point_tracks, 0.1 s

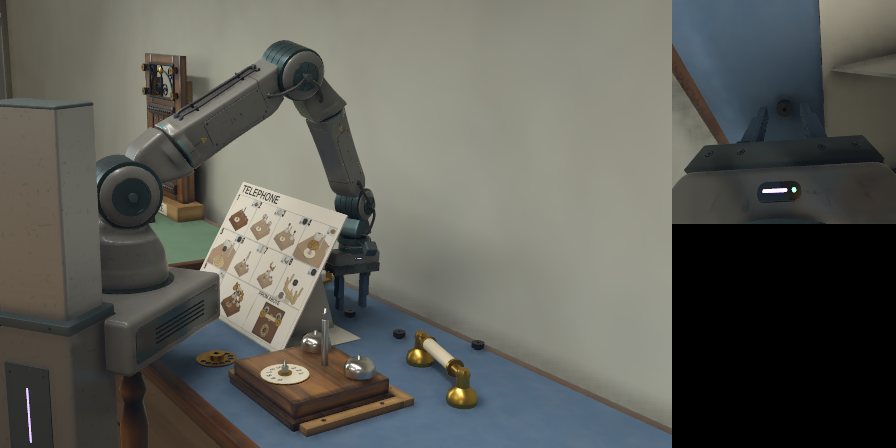R 33 174 1788, -3 98 21, -88 7 -46, 46. Base. Camera 606, 2 -97 -23
0: (352.0, 249.0, 1.762)
1: (363.1, 300.2, 1.803)
2: (336.7, 303.8, 1.773)
base: (0.000, 0.000, 0.000)

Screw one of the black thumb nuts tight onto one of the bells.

0: (351.0, 255.2, 1.767)
1: (362.2, 306.1, 1.808)
2: (335.9, 309.7, 1.777)
